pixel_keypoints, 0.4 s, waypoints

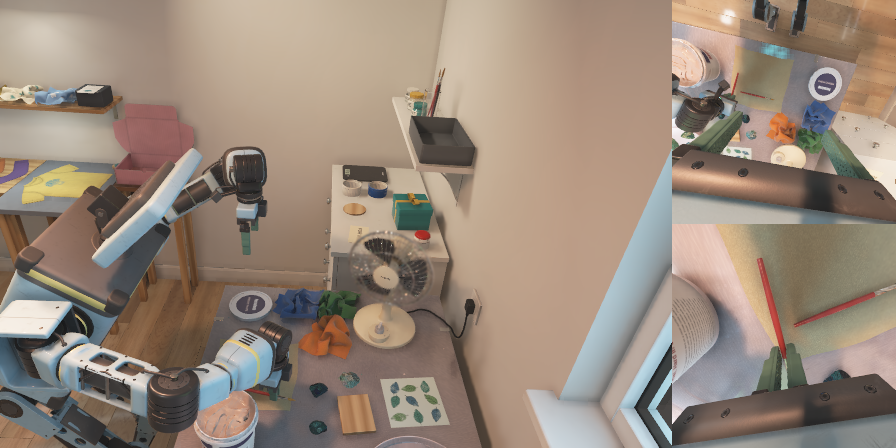R -168 464 1308, -6 85 52, 21 -49 84, 9. L -233 38 1308, -6 85 52, 3 -51 86, 110. Base. Camera 1129, 6 -85 -52

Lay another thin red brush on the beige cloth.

R436692518433741521439735513 L413462500 B500500500
